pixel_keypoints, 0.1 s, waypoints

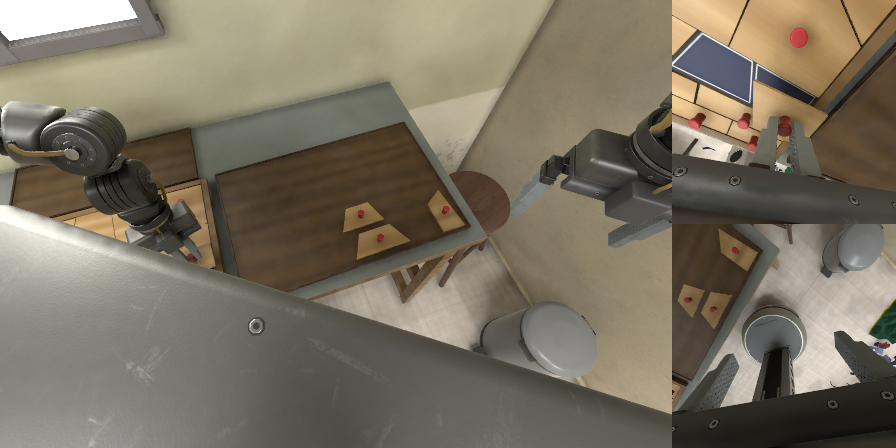R 295 -4 384, -1 46 89, 93 33 -17, 110. L -304 68 633, 13 60 79, 81 -52 27, 15. Base. Camera 666, 0 -46 -89

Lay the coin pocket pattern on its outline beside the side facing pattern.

R818402503677470501785519501 L322504534360548526348559530 B500500500
